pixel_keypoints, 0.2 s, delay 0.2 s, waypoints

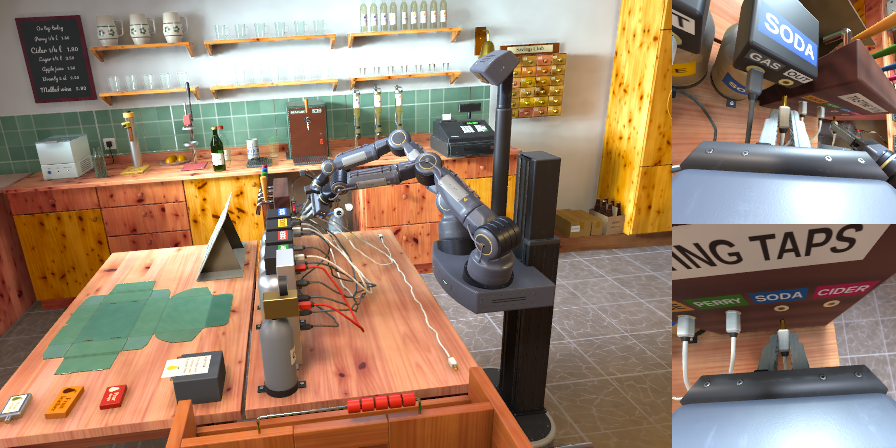R -142 -57 2165, -52 82 22, -11 -32 94, 15. L -115 -29 1908, -58 53 62, -12 -81 58, 15. Base. Camera 823, -5 -94 -33

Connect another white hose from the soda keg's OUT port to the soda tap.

R480444499466480503465478497 L485461499467484497468491501 B500500500
